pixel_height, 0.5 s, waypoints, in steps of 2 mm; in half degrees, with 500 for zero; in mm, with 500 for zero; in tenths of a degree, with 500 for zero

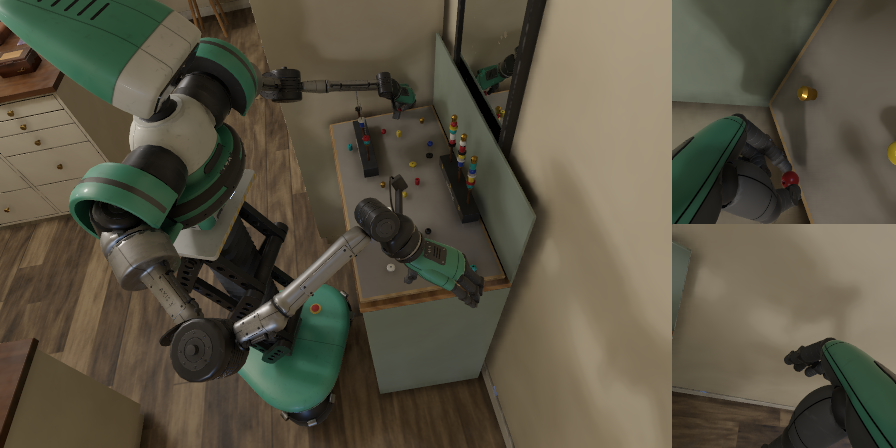R 92 707 392, 0 100 0, 97 0 -23, 96, tips 15 -12 123, 21 106 124, 4 106 125, -13 107 122, -28 104 102. L 92 1023 1311, -25 86 44, -95 -12 -29, 5, tips 15 -33 124, 16 -61 126, 7 -43 71, -10 -40 63, -21 -39 57. Base. Camera 1865, -11 78 61, 99 14 0

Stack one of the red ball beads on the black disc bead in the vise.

R440282579 L392086477500500500495t501493498i500505498m500500497r500499497l500499497 B500500500
